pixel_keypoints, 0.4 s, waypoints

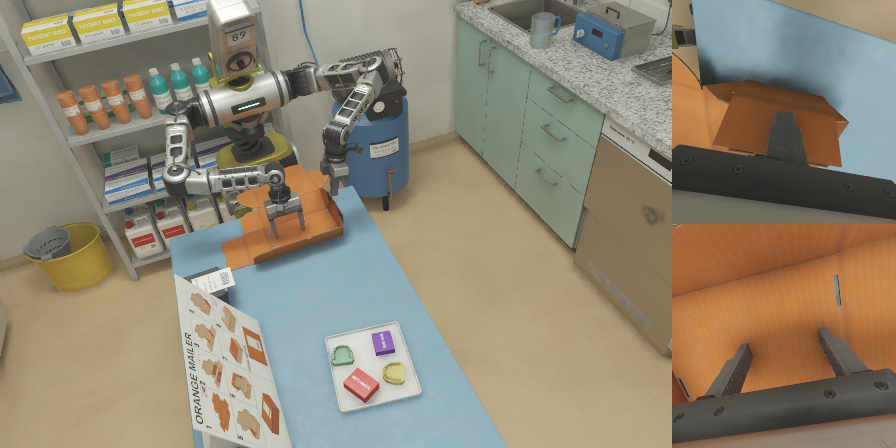R -151 23 1738, 17 84 52, -93 31 -18, 80. L -6 -103 1696, -4 78 62, 34 60 -73, 0. Base. Camera 1165, -11 -74 -66

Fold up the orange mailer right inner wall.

R446466504469505505437520504 L528391512524442511522436511 B500500500
